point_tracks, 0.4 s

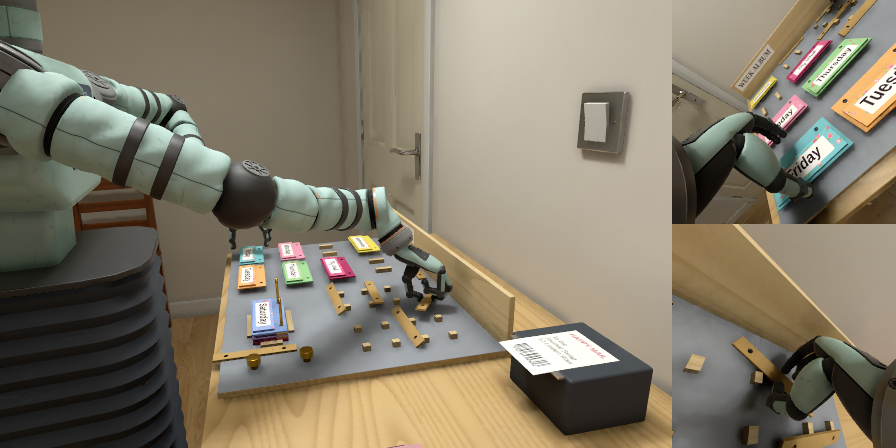R 170 145 839, 5 98 20, 94 2 -35, 7, tips 15 25 90, 15 51 91, 6 37 59. L -215 49 1131, 5 96 27, -98 9 -16, 67, tips 13 1 104, 18 -79 105, 3 -79 105. Base. Camera 392, -4 -96 -27
0: (426.0, 238.3, 0.814)
1: (419.4, 300.5, 0.843)
2: (433.8, 301.7, 0.834)
3: (0.015, 0.025, 0.090)
4: (0.015, 0.051, 0.091)
5: (0.006, 0.037, 0.059)
10: (244.3, 195.7, 1.099)
11: (231.4, 244.3, 1.124)
12: (266.7, 240.8, 1.138)
13: (0.013, 0.001, 0.104)
14: (0.018, -0.079, 0.105)
15: (0.003, -0.079, 0.105)
base: (0.000, 0.000, 0.000)

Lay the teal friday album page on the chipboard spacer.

0: (423.5, 197.7, 0.791)
1: (418.2, 263.2, 0.819)
2: (429.3, 263.8, 0.812)
3: (0.015, 0.031, 0.088)
4: (0.016, 0.045, 0.090)
5: (0.006, 0.037, 0.055)
10: (244.1, 195.7, 1.099)
11: (231.2, 244.3, 1.124)
12: (266.6, 240.8, 1.138)
